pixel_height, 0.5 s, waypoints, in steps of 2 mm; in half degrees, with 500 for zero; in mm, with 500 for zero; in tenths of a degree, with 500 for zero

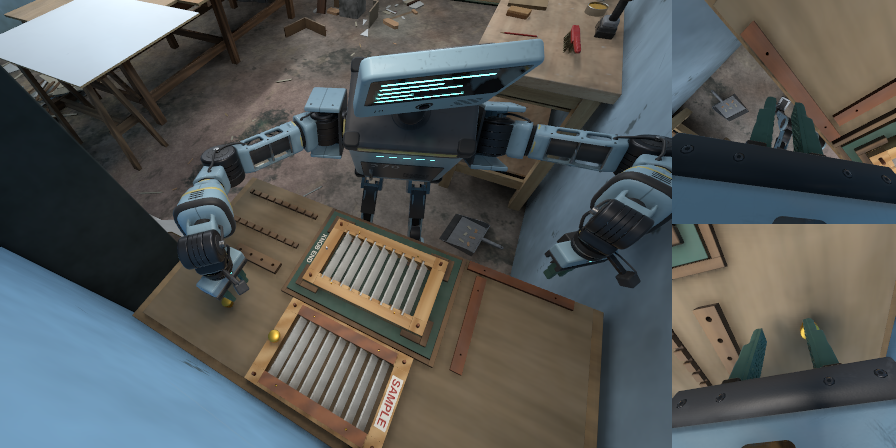R -300 720 291, 0 100 0, -44 0 -90, 44. L 486 695 302, 0 100 0, -98 0 -19, 20. Base. Camera 1675, -5 83 55, 100 6 0

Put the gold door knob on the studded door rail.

R222296461499453501500 L554271490 B500500500
